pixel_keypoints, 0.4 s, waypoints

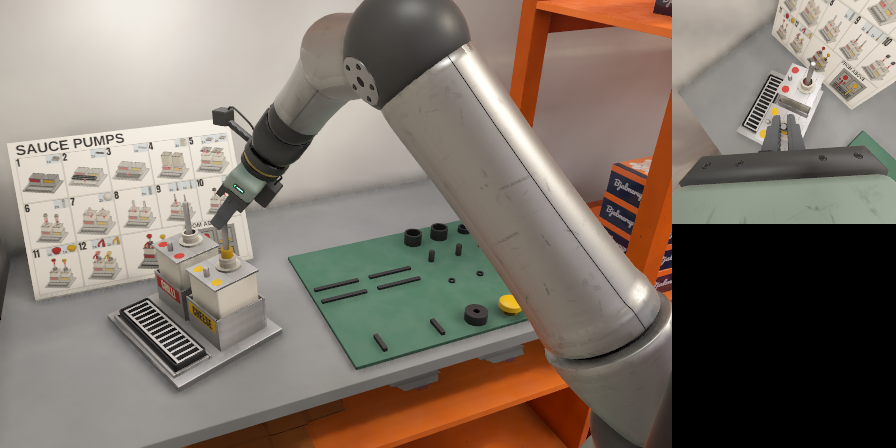R -181 -9 923, -57 62 54, 28 -47 84, 8. Camera 1458, -1 -88 -48

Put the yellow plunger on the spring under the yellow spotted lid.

R421430512383510515389501508
